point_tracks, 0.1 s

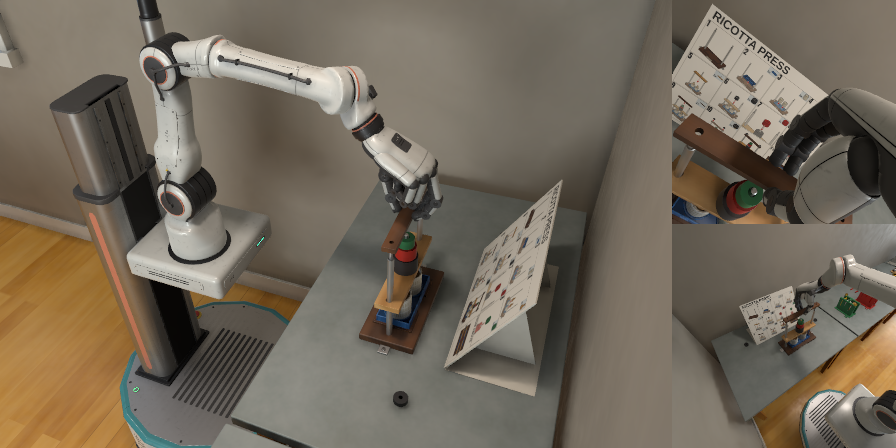R 151 -36 1236, 3 78 63, 92 22 -32, 25, tips 22 44 176, 33 90 177, 9 90 177, -14 61 79, -31 60 72. Base. Camera 1055, -4 -78 -62
0: (409.3, 158.0, 1.161)
1: (396.6, 203.9, 1.244)
2: (416.9, 208.4, 1.229)
3: (0.022, 0.044, 0.176)
4: (0.033, 0.090, 0.177)
5: (0.009, 0.090, 0.177)
6: (-0.014, 0.061, 0.079)
7: (-0.031, 0.060, 0.072)
base: (0.000, 0.000, 0.000)

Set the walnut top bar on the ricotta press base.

0: (409.2, 157.7, 1.162)
1: (399.8, 204.4, 1.242)
2: (413.6, 207.5, 1.232)
3: (0.023, 0.059, 0.172)
4: (0.032, 0.082, 0.175)
5: (0.009, 0.083, 0.175)
